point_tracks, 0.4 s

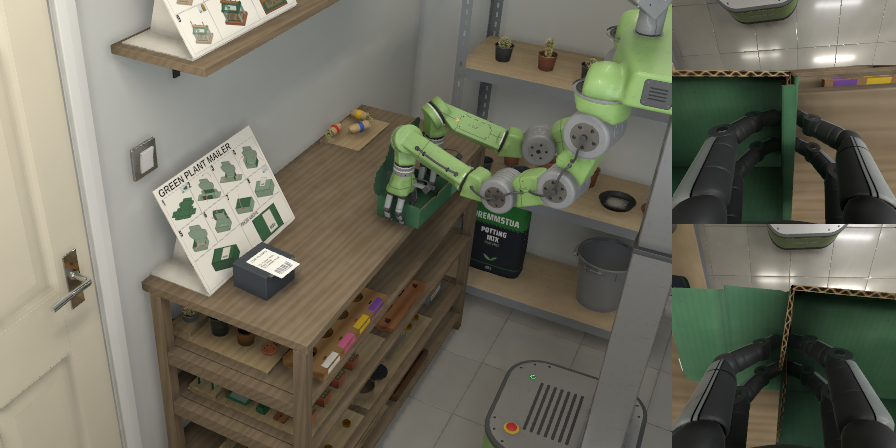R 290 -116 2548, -1 82 57, -44 51 -74, 0, tips 18 -8 145, 18 8 145, -18 7 145, -18 -8 145. L 183 -22 2397, -4 83 55, -55 45 -71, 10, tips 18 14 145, 18 -12 144, -18 -12 144, -18 15 145. Base. Camera 1306, 2 -84 -55
0: (432.3, 151.3, 2.480)
1: (430.3, 183.8, 2.555)
2: (428.0, 186.9, 2.540)
3: (0.018, -0.008, 0.145)
4: (0.018, 0.008, 0.145)
5: (-0.018, 0.007, 0.145)
6: (-0.018, -0.008, 0.145)
10: (401.7, 179.9, 2.330)
11: (395.7, 217.8, 2.386)
12: (400.9, 213.2, 2.408)
13: (0.018, 0.014, 0.145)
14: (0.018, -0.012, 0.144)
15: (-0.018, -0.012, 0.144)
16: (-0.018, 0.015, 0.145)
base: (0.000, 0.000, 0.000)

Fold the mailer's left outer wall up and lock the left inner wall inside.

0: (433.5, 147.2, 2.474)
1: (433.8, 177.5, 2.561)
2: (427.7, 185.6, 2.521)
3: (0.018, -0.029, 0.146)
4: (0.018, 0.028, 0.146)
5: (-0.018, 0.028, 0.147)
6: (-0.018, -0.029, 0.146)
10: (402.5, 177.8, 2.336)
11: (394.2, 218.1, 2.381)
12: (404.5, 208.9, 2.424)
13: (0.018, 0.033, 0.147)
14: (0.018, -0.028, 0.147)
15: (-0.018, -0.028, 0.146)
16: (-0.018, 0.032, 0.146)
